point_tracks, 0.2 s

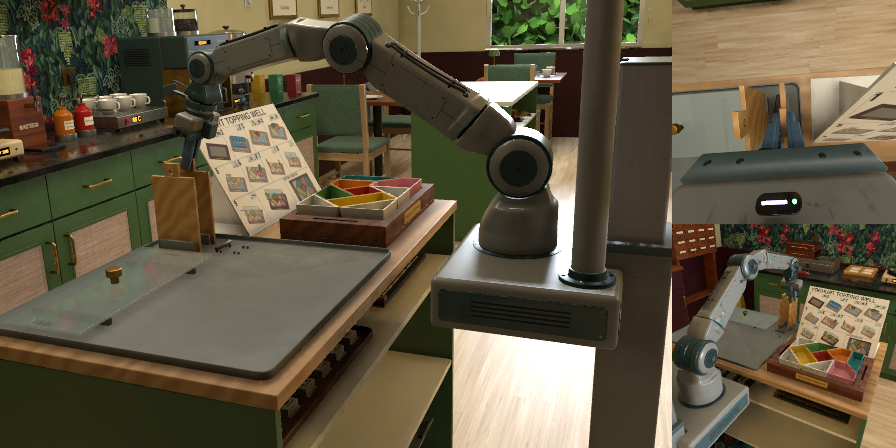R -334 -136 1593, -27 88 38, 37 -27 89, 8. Base. Camera 493, -4 -96 -28
0: (197.8, 112.5, 1.547)
1: (183.8, 163.8, 1.580)
2: (190.6, 161.4, 1.605)
base: (0.000, 0.000, 0.000)

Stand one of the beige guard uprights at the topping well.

0: (197.7, 111.7, 1.546)
1: (184.6, 162.6, 1.583)
2: (189.5, 160.9, 1.601)
